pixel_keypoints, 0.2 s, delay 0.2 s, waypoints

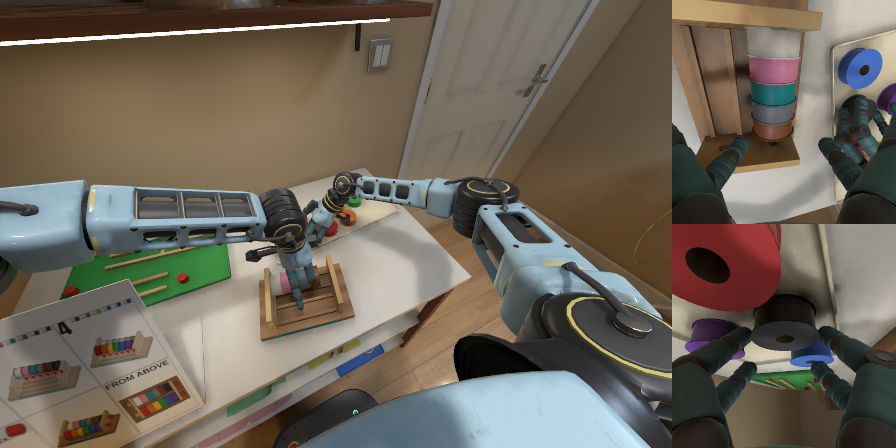R -98 26 710, -61 59 54, 11 73 -67, 55, tips 18 -35 131, 19 37 131, -19 34 131, -19 -35 131. L -86 100 545, 0 51 86, -28 -82 49, 112, tips 19 92 116, 19 -95 112, -19 -42 131, -19 42 131. Base. Camera 1361, 0 -68 -74

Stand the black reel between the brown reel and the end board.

R490463461467491457467511472t500511498i500483497m500483497r500517497 L428529419438509436462581479t500500500i500501501m500501500r500500500 B500500500
